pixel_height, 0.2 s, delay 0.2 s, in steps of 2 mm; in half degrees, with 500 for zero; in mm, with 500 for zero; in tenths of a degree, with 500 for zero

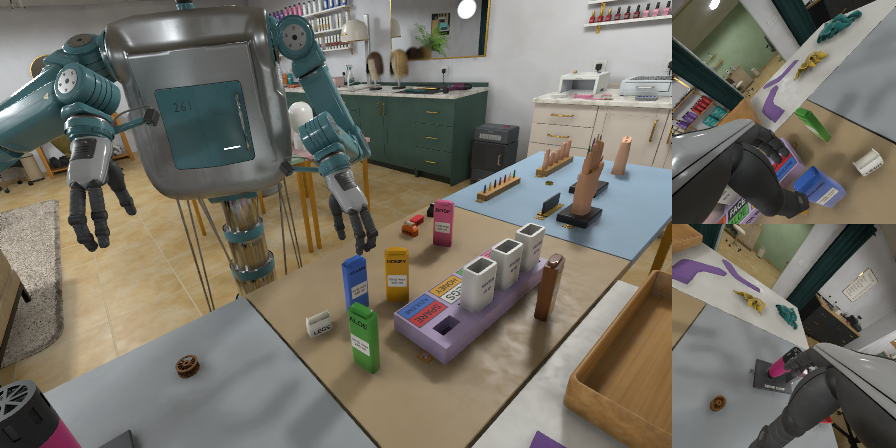R -382 215 500, 0 100 0, 12 0 -99, 96, tips 15 -12 123, 21 106 124, 4 106 125. L -3 340 597, 0 100 0, -54 0 84, 55, tips 15 -12 125, 21 -82 125, 4 -82 125. Base. Camera 1316, -5 45 89, 99 10 0

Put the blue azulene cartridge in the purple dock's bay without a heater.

R115223550 L353258466500499500486t500492500i500507500m500508500 B500500500
